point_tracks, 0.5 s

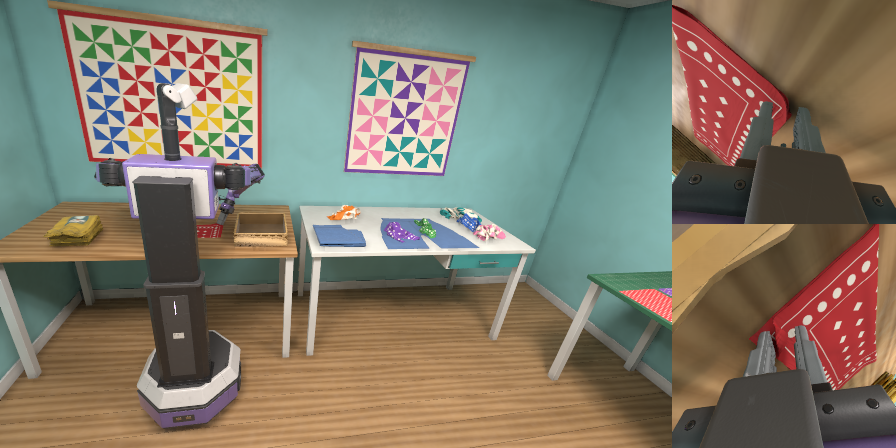R -721 -9 2019, -38 92 -7, -4 -9 -99, 24. L -1051 -15 1957, 36 93 9, -45 9 89, 24. Base. Camera 881, 9 -91 -39
0: (227.2, 203.9, 2.028)
1: (220.8, 221.9, 2.041)
2: (218.1, 221.2, 1.998)
10: (153.0, 202.0, 1.946)
11: (161.4, 220.9, 1.977)
12: (161.2, 220.2, 1.938)
base: (0.000, 0.000, 0.000)

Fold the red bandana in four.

0: (227.8, 201.5, 2.030)
1: (222.3, 219.6, 2.049)
2: (219.3, 219.2, 2.005)
10: (152.6, 199.5, 1.947)
11: (160.3, 218.5, 1.982)
12: (160.3, 218.1, 1.943)
